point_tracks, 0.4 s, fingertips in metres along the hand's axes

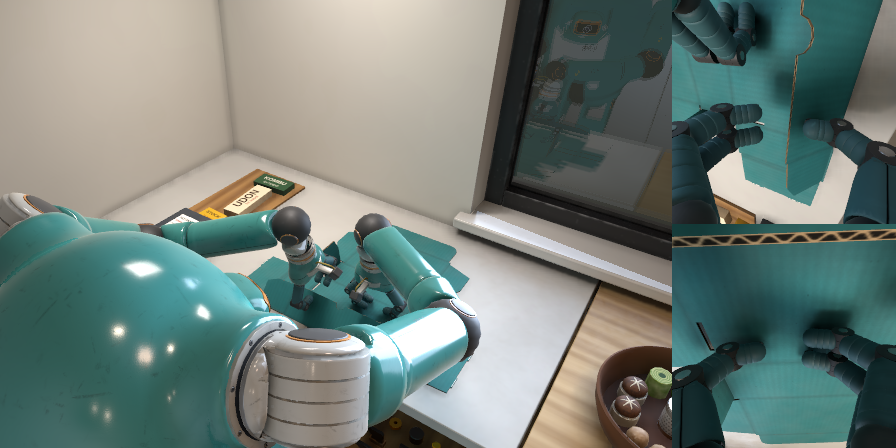R 90 187 1226, 8 73 67, -84 -32 44, 31, tips 0 -25 129, 12 24 129, -12 23 131. L -42 148 1204, 17 62 77, -52 72 -46, 34, tips 0 25 128, 12 -27 130, -12 -26 130. Base. Camera 847, 1 -83 -56
0: (374.1, 271.3, 1.145)
1: (386.1, 312.8, 1.215)
2: (365.8, 303.9, 1.237)
3 thumb: (0.000, -0.025, 0.129)
4 index: (0.012, 0.024, 0.129)
5 middle: (-0.012, 0.023, 0.131)
10: (303.7, 260.1, 1.111)
11: (308.7, 301.6, 1.191)
12: (322.2, 281.9, 1.216)
13 thumb: (0.000, 0.025, 0.128)
14 index: (0.012, -0.027, 0.130)
15 middle: (-0.012, -0.026, 0.130)
base: (0.000, 0.000, 0.000)

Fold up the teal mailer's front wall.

0: (373.0, 277.2, 1.153)
1: (387.9, 319.3, 1.219)
2: (363.2, 308.6, 1.247)
3 thumb: (0.000, -0.027, 0.131)
4 index: (0.012, 0.041, 0.139)
5 middle: (-0.012, 0.024, 0.131)
10: (305.5, 260.5, 1.119)
11: (310.2, 301.5, 1.199)
12: (323.5, 282.3, 1.224)
13 thumb: (0.000, 0.025, 0.129)
15 middle: (-0.012, -0.027, 0.130)
